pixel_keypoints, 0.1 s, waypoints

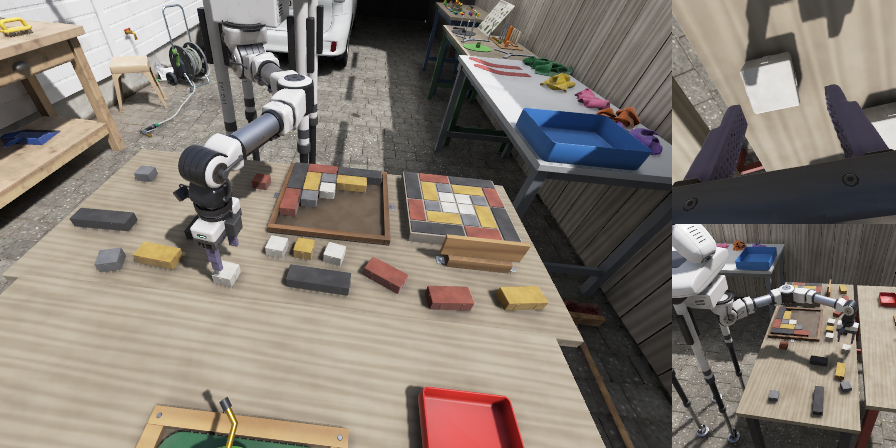R -246 64 693, -8 73 68, 23 -65 72, 64. Base. Camera 1405, 6 -73 -68

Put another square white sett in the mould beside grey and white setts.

R377487492377568491396528492 B500500500
